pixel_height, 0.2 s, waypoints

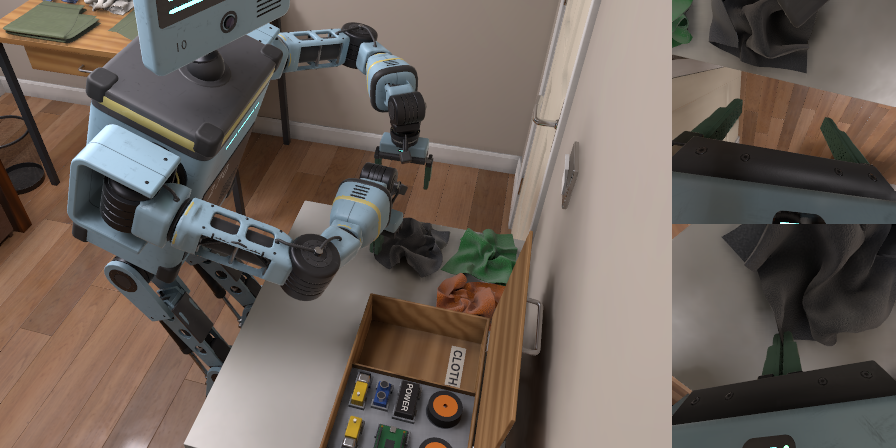R 76 1065 1043, 0 100 1, 87 0 -49, 2. L 148 990 1205, 1 100 -1, -96 1 28, 110. Base. Camera 1096, -1 69 73, 100 2 0

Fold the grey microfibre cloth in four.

R366255036500495500498 L402179106499500500500 B500500500
